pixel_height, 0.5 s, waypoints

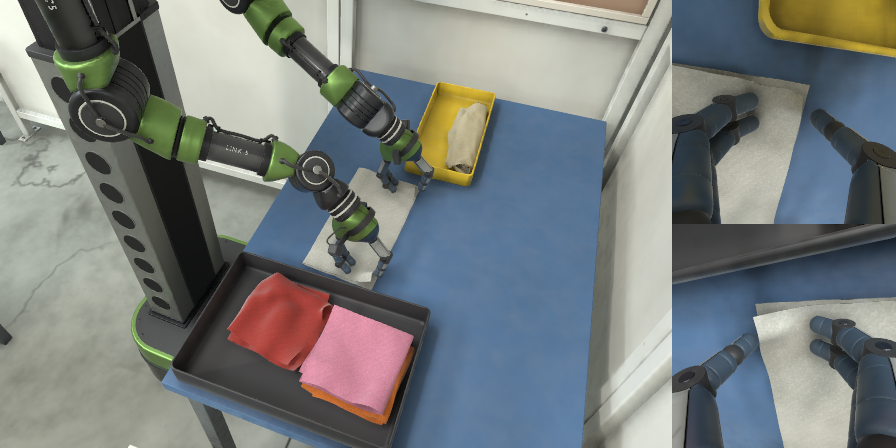R 54 867 640, 16 98 -13, -89 21 42, 47, tips 0 -33 146, 12 31 147, -12 31 146. L 162 868 873, 21 98 -1, 93 -21 -31, 46, tips 0 33 146, 12 -31 146, -12 -30 146. Base. Camera 892, 0 75 66, 100 0 0

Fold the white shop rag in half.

R366267026500500500502t500500500i500501500m500501500 L409184026500500500504t500500500i500498501m500496501 B500500500
